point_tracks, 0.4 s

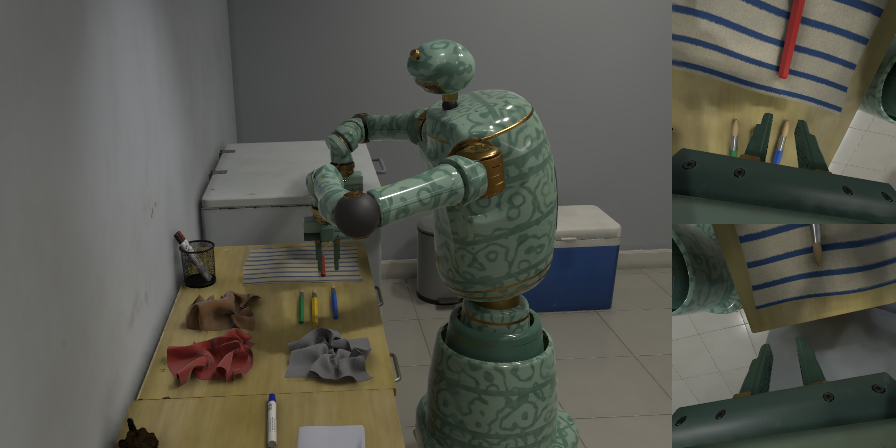R 22 -26 2067, 3 94 33, -100 4 -3, 30. L -19 100 1786, 3 94 34, 100 -5 3, 29. Base. Camera 1482, -3 -94 -33
0: (341.5, 172.8, 2.027)
1: (351.5, 213.3, 2.068)
2: (333.8, 214.1, 2.067)
10: (325.5, 217.6, 1.745)
11: (337.3, 263.4, 1.786)
12: (317.3, 264.3, 1.785)
base: (0.000, 0.000, 0.000)

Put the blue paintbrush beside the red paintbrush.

0: (341.5, 172.8, 2.027)
1: (351.5, 213.3, 2.068)
2: (333.9, 214.1, 2.066)
10: (329.1, 229.4, 1.671)
11: (342.4, 276.9, 1.712)
12: (320.3, 278.1, 1.711)
